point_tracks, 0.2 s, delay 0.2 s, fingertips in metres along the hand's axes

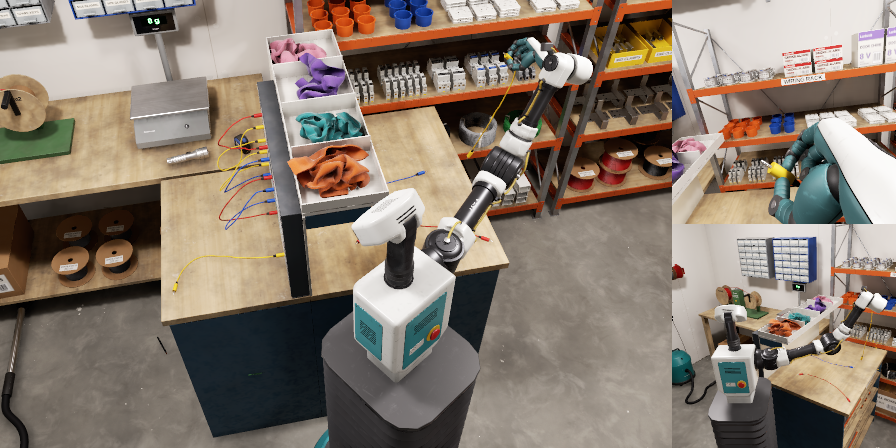R 492 -473 1854, -72 18 68, 13 -91 38, 1, tips 18 35 106, 19 57 108, 7 45 63, -10 42 56, -22 42 51. Base. Camera 1691, -3 -68 -73
0: (544.5, 43.9, 1.773)
1: (505.4, 62.0, 1.850)
2: (505.6, 56.2, 1.858)
3 thumb: (0.018, 0.035, 0.106)
4 index: (0.019, 0.057, 0.108)
5 middle: (0.007, 0.045, 0.063)
6 ring: (-0.010, 0.042, 0.056)
7 little: (-0.022, 0.042, 0.051)
base: (0.000, 0.000, 0.000)

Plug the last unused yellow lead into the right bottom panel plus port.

0: (544.4, 43.9, 1.772)
1: (505.4, 62.0, 1.850)
2: (505.6, 56.3, 1.857)
3 thumb: (0.019, 0.047, 0.100)
4 index: (0.021, 0.045, 0.100)
6 ring: (-0.011, 0.042, 0.056)
7 little: (-0.021, 0.041, 0.051)
